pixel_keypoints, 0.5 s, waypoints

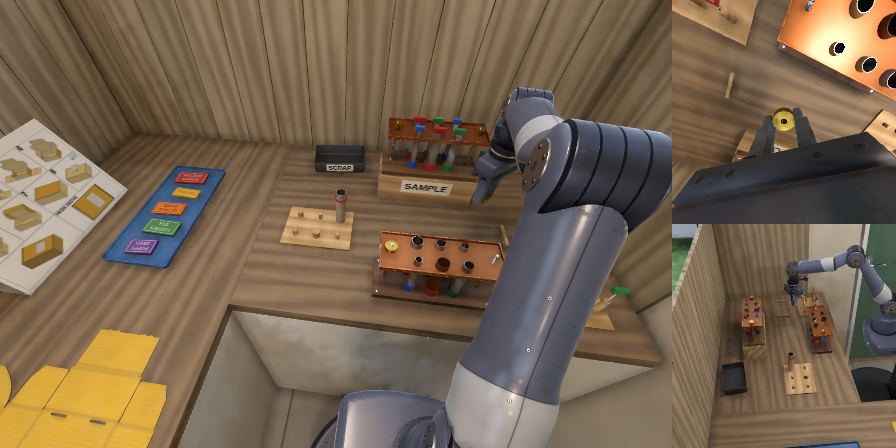R 364 -70 724, 0 67 74, -84 40 -36, 28. Base. Camera 702, 0 -67 -75

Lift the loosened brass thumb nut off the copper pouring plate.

R645430629637484595622478632 B500500500
